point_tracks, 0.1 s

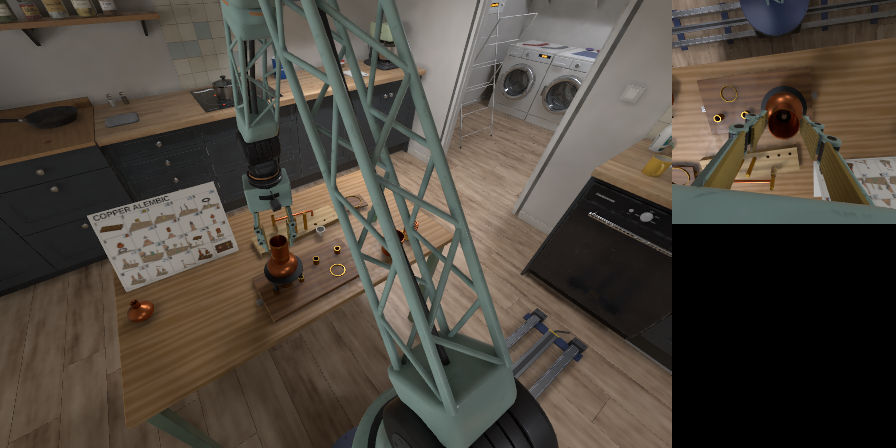R -188 54 910, 0 73 68, -95 21 -22, 66. Base. Camera 898, 0 -73 -68
0: (271.3, 211.7, 0.828)
1: (290.2, 236.9, 0.920)
2: (263.6, 242.8, 0.900)
base: (0.000, 0.000, 0.000)

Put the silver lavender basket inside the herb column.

0: (270.8, 208.8, 0.821)
1: (289.8, 234.5, 0.912)
2: (263.0, 240.4, 0.893)
